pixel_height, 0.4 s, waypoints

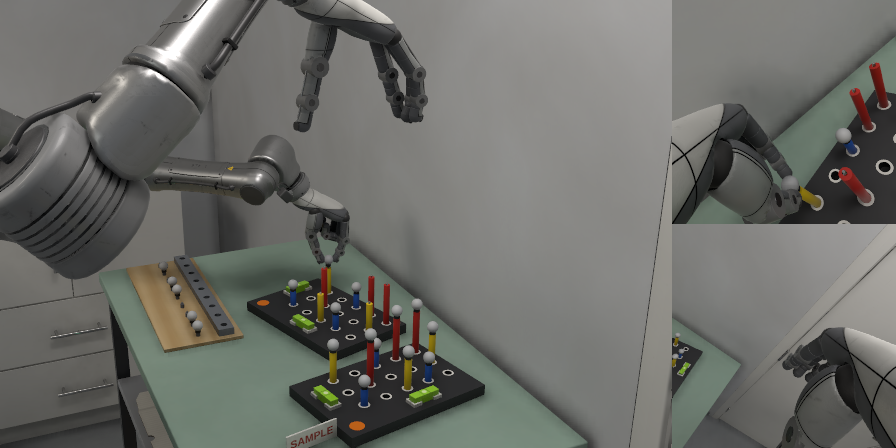R 18 228 940, 0 100 0, 92 0 40, 104, tips 9 -10 133, 25 112 135, 7 113 135, -11 113 131. L -16 690 1638, 0 100 0, -96 0 -28, 5, tips 16 -35 134, 17 -65 135, 7 -48 68, -11 -46 60. Base. Camera 792, 0 36 93, 100 0 0

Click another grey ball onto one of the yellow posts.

R352112564 L328258095500500500495t501489497i502511497m500500500r500501501 B500500500
